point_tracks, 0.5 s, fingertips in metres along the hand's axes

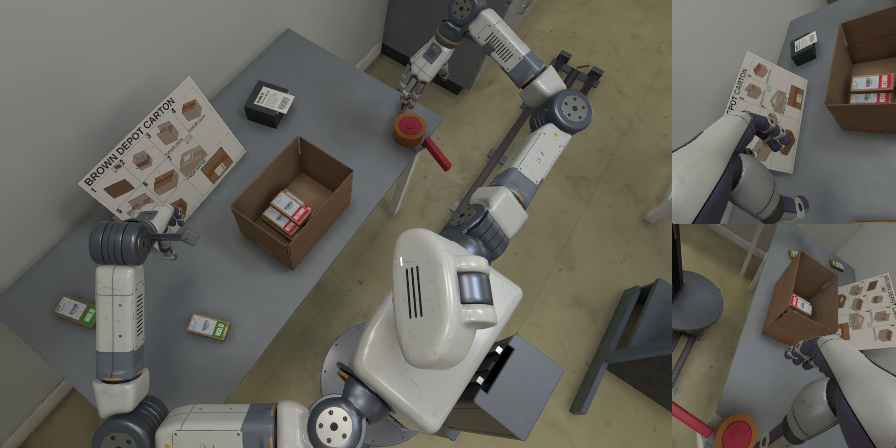R 239 -350 1123, 11 30 95, -79 61 -10, 96, tips 15 -12 123, 21 106 124, 4 107 125, -12 107 122, -28 104 102. L -342 30 907, -3 47 88, 7 88 -47, 63, tips 15 -8 124, 24 -86 125, 6 -86 125, -10 -40 66, -21 -40 59. Base. Camera 1227, 3 -40 -92
0: (431.0, 59.1, 1.009)
1: (443.2, 76.5, 1.129)
2: (409.4, 102.2, 1.117)
3 thumb: (0.015, -0.012, 0.123)
4 index: (0.021, 0.106, 0.124)
5 middle: (0.004, 0.107, 0.125)
6 ring: (-0.012, 0.107, 0.122)
7 little: (-0.028, 0.104, 0.102)
10: (153.5, 208.8, 0.801)
11: (171.0, 255.3, 0.887)
12: (175.0, 219.9, 0.926)
13 thumb: (0.015, -0.008, 0.124)
14 index: (0.024, -0.086, 0.125)
15 middle: (0.006, -0.086, 0.125)
16 ring: (-0.010, -0.040, 0.066)
17 little: (-0.021, -0.040, 0.059)
base: (0.000, 0.000, 0.000)

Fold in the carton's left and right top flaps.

0: (431.3, 59.1, 1.008)
1: (443.4, 76.5, 1.128)
2: (409.5, 102.2, 1.116)
3 thumb: (0.015, -0.013, 0.123)
4 index: (0.021, 0.106, 0.125)
7 little: (-0.029, 0.104, 0.103)
10: (153.5, 209.2, 0.800)
11: (171.0, 255.7, 0.887)
12: (175.0, 220.2, 0.926)
17 little: (-0.022, -0.040, 0.059)
base: (0.001, -0.029, 0.211)
